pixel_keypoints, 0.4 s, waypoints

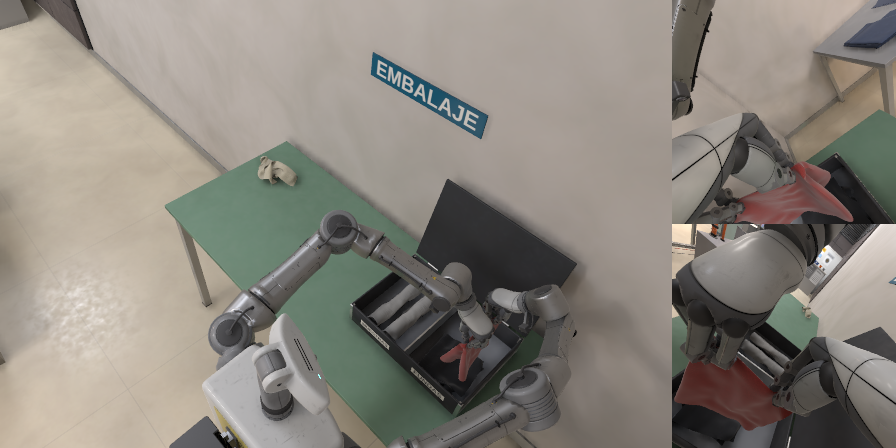R 477 288 1495, 0 65 76, -69 -55 47, 0, tips 17 42 135, 29 52 135, 8 56 136, -11 51 131. L 393 348 1440, 3 62 78, -69 -55 47, 0, tips 17 -40 136, 22 -54 135, 9 -55 137, -11 -51 132. Base. Camera 1603, 2 -67 -75

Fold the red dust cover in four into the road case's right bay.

R675620488667655488662649488t504532485i491485493m498488494r500501500 L651661487t504466486i499518492m497513493r500499500 B500500500
